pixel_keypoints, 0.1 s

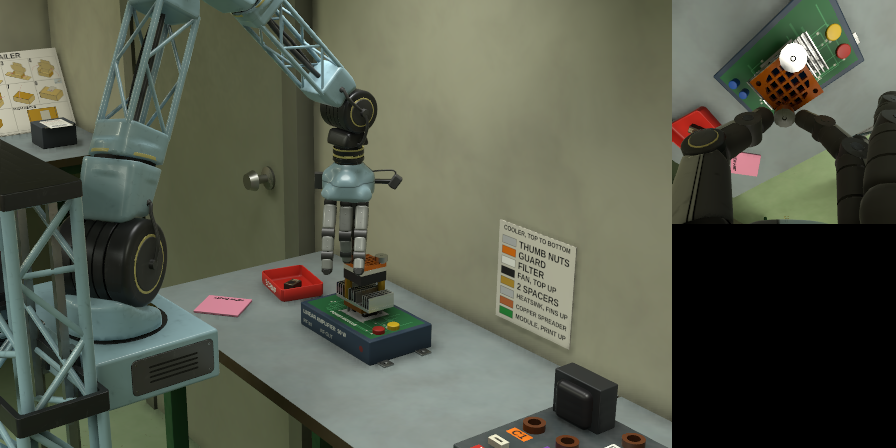R 24 47 2111, 0 95 32, -11 32 -94, 23, tips 0 -24 176, 30 108 171, 0 22 179, -30 96 176. Camera 896, 0 -95 -32

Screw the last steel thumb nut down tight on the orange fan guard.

R511447500512529501510541499t500498500i500501500m500500499r500500500
